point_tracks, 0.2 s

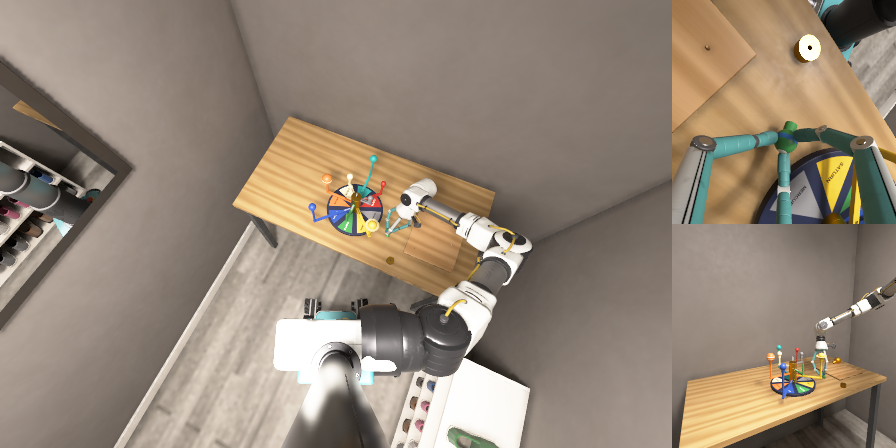R 244 27 1294, -27 52 81, -96 -23 -17, 20, tips 0 -15 199, 16 9 199, -14 8 199. Base. Camera 2027, 0 -36 -93
0: (401.0, 214.5, 1.197)
1: (392.8, 230.0, 1.298)
2: (384.7, 228.0, 1.291)
3: (0.000, -0.015, 0.199)
4: (0.016, 0.009, 0.199)
5: (-0.014, 0.008, 0.199)
base: (0.000, 0.000, 0.000)

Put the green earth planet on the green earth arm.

0: (400.0, 224.0, 1.171)
1: (391.9, 231.4, 1.287)
2: (386.7, 230.2, 1.283)
3: (0.000, 0.001, 0.193)
4: (-0.007, -0.003, 0.190)
5: (0.008, -0.003, 0.190)
